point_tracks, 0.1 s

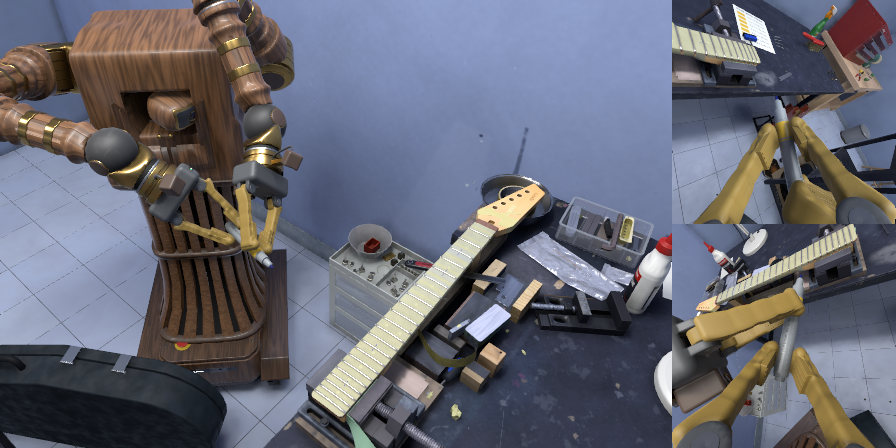R -165 9 830, 79 55 29, -58 81 5, 14. L -121 31 799, -1 94 -35, -55 -30 -78, 14. Camera 731, 1 -75 -67
0: (164.6, 185.7, 0.796)
1: (237.2, 219.9, 0.829)
2: (224.9, 237.3, 0.831)
10: (260.7, 172.2, 0.841)
11: (248.4, 240.0, 0.785)
12: (263.3, 246.0, 0.812)

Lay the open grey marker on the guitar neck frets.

0: (164.5, 185.9, 0.795)
1: (234.6, 223.7, 0.829)
2: (227.3, 233.9, 0.830)
10: (260.6, 172.1, 0.841)
11: (251.5, 241.1, 0.791)
12: (260.2, 244.6, 0.807)
